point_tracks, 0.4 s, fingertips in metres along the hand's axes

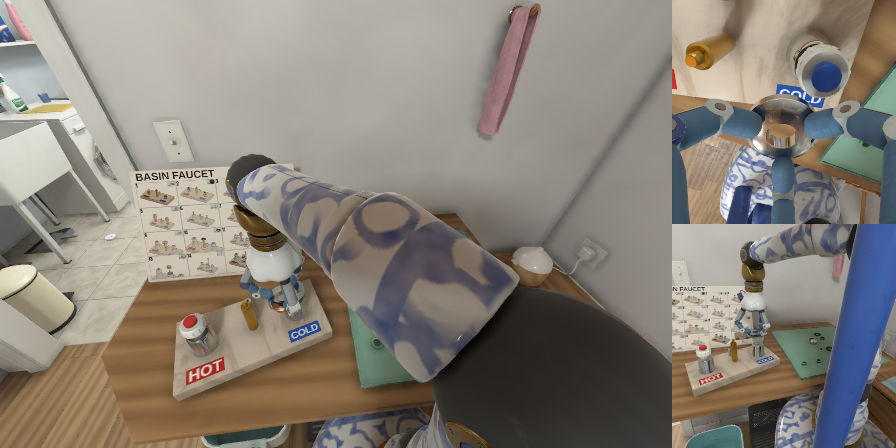R -103 140 497, 1 78 63, 100 -3 2, 36, tips 0 -26 132, 21 12 132, -24 13 133. Base. Camera 570, 0 -78 -62
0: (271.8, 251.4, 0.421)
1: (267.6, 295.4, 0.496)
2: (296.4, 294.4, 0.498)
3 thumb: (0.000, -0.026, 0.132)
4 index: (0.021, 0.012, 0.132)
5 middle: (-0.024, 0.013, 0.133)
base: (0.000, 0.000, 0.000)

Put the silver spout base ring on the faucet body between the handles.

0: (226.2, 245.7, 0.423)
1: (231.4, 289.9, 0.498)
2: (252.5, 290.1, 0.498)
3 thumb: (0.000, -0.019, 0.128)
4 index: (0.011, 0.006, 0.126)
5 middle: (-0.011, 0.007, 0.126)
